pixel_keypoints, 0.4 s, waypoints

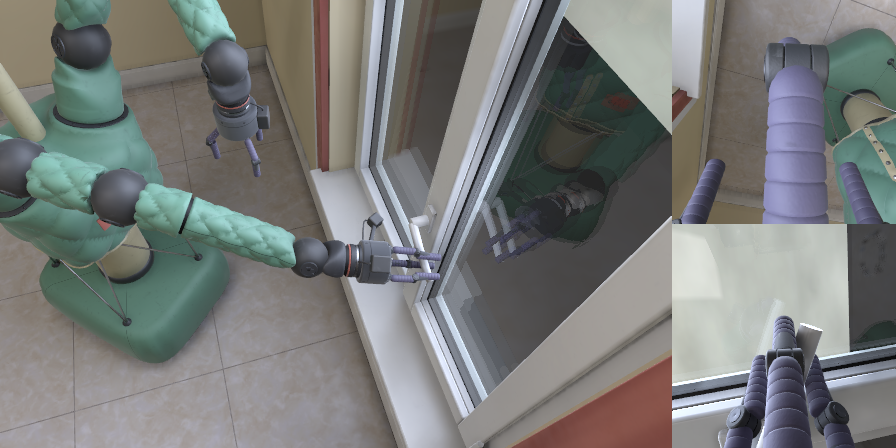R 188 83 978, 99 8 14, -14 87 47, 29. L -194 -142 1061, -1 55 84, -47 73 -49, 102. Camera 1644, 1 -55 -83

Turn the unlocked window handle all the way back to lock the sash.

R531548547586547569582555560 L400338501392428500424371501
